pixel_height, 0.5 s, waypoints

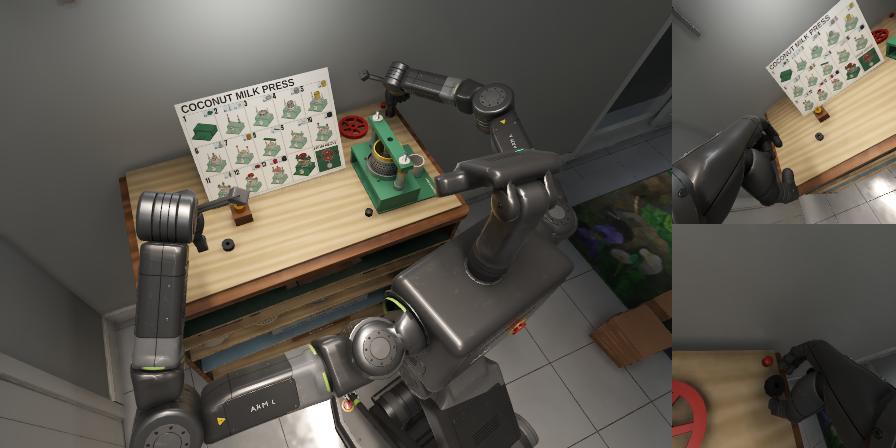R 199 932 1101, 0 100 0, 27 0 96, 44, tips 15 17 125, 23 76 126, 6 77 126, -10 41 66, -21 39 60. L -252 657 417, 0 100 0, 41 -1 -91, 21, tips 17 -22 107, 17 -72 108, 6 -43 74, -10 -40 66, -22 -39 60. Base. Camera 977, 1 83 55, 100 -1 0

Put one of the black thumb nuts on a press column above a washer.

R389110031500500500501t500500500r500500500l501500500 L198231320500500500501t500500500i500500500m500500500r500500500l500500500 B500500500
